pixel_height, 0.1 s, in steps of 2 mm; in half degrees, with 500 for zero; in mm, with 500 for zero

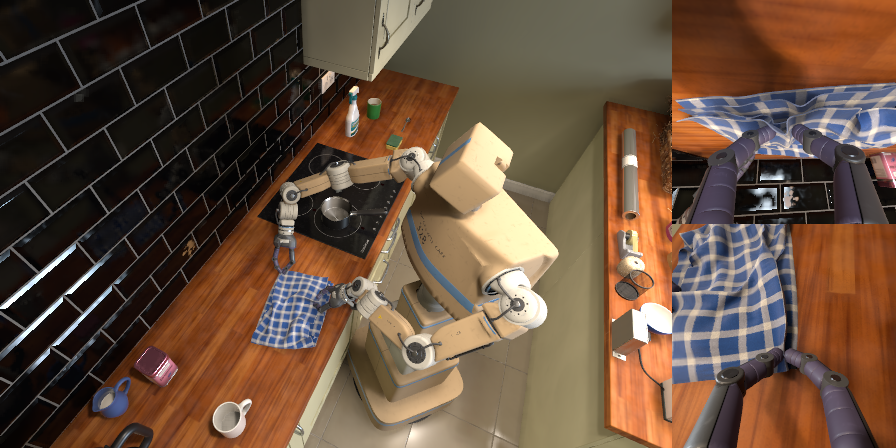R -176 1230 788, -9 76 -64, -95 14 29, 0, tips 0 -8 147, 0 8 147. L -34 1225 654, -65 73 20, -29 0 -96, 16, tips 0 17 146, 0 -16 147. Camera 2165, 2 77 64, 100 -3 0

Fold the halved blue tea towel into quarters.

R282269467t500530482i500462474 L317300470500500500490t500495500i500506500
